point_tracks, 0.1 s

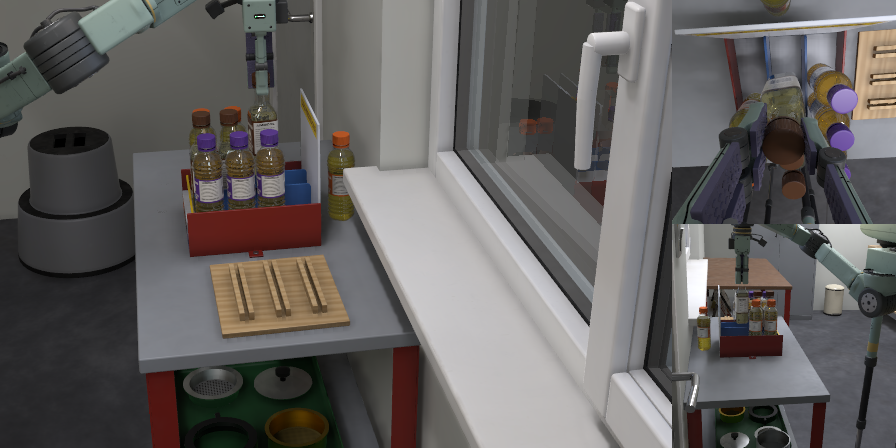R -125 -240 1771, 1 90 44, 12 43 -89, 27. Base. Camera 816, 0 -90 -43
0: (257.4, 8.9, 1.719)
1: (259.6, 75.3, 1.792)
2: (261.1, 84.1, 1.750)
base: (0.000, 0.000, 0.000)

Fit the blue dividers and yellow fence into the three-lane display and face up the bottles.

0: (256.1, 9.0, 1.714)
1: (259.2, 76.4, 1.784)
2: (257.8, 83.7, 1.749)
